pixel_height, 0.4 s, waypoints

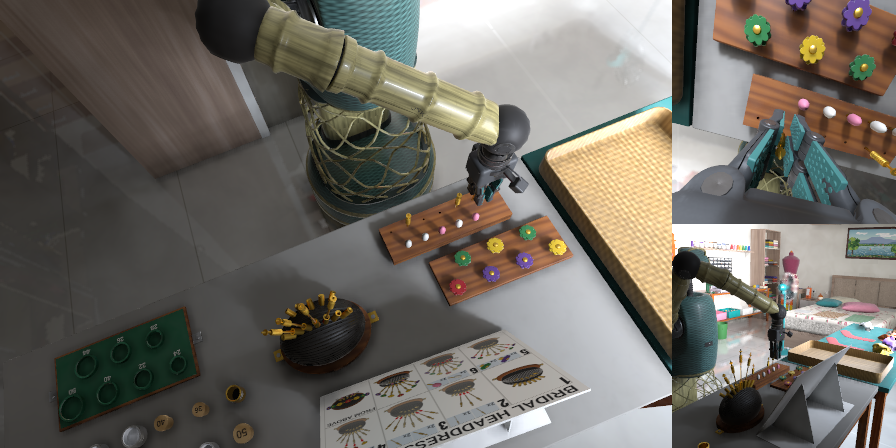R 205 901 489, -1 100 2, -94 0 -35, 11. Base. Camera 1001, -12 90 43, 99 13 0

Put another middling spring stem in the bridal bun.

R481187114500501501489 B499500500
